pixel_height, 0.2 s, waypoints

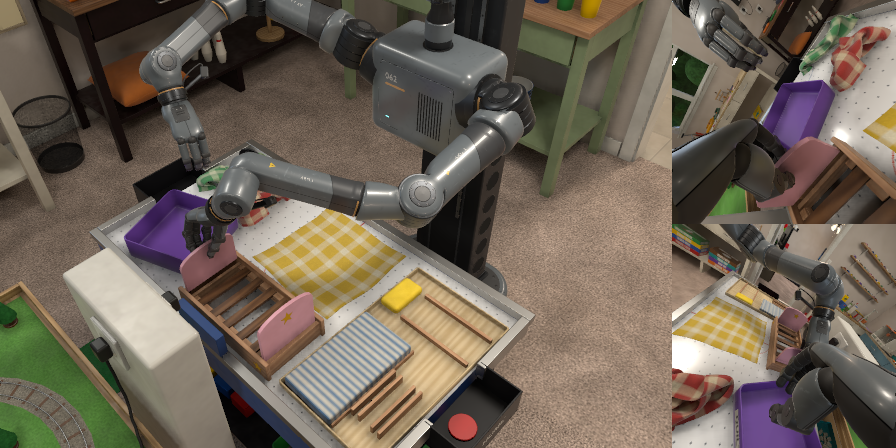R -352 866 1144, 1 100 0, 41 0 -91, 24, tips 17 26 123, 25 67 125, 6 67 124, -14 67 121. L -314 947 925, -20 96 -22, 66 -4 -75, 3, tips 17 -37 123, 24 -58 124, 6 -57 124, -13 -55 121. Base. Camera 1070, -3 69 72, 100 4 0

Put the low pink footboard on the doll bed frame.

R199157204500500500501t500500500i500500500m500499500r500500500 L208250118500500500497t501488496i499508497m500502500r500503498 B500500500
